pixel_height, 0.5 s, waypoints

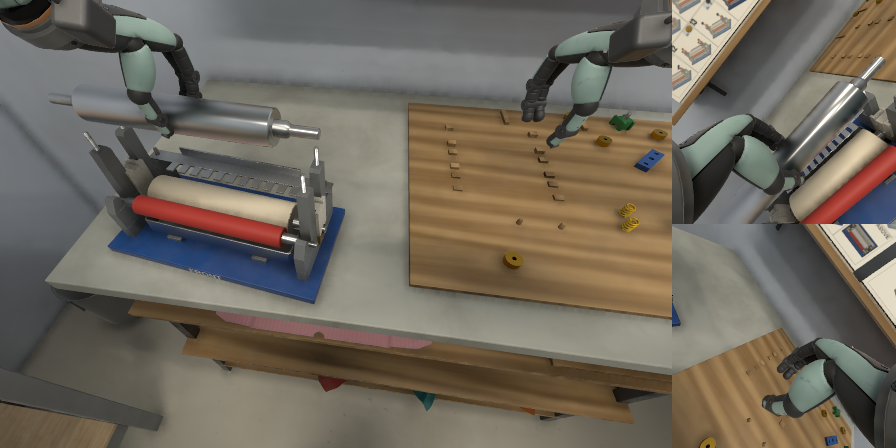R 228 196 295, 1 100 0, -10 0 100, 34, tips 13 16 104, 17 62 105, 4 63 106. L -168 186 298, 1 100 0, -27 0 -96, 32, tips 12 -16 104, 15 -61 105, 3 -61 105. Base. Head 0 34. Camera 400, 0 78 62, 100 0 0

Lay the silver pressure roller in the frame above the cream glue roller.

R543123204t500500500i500500500m500500500 L203147164500506501485t505459482i501528489m501516494 B500500500
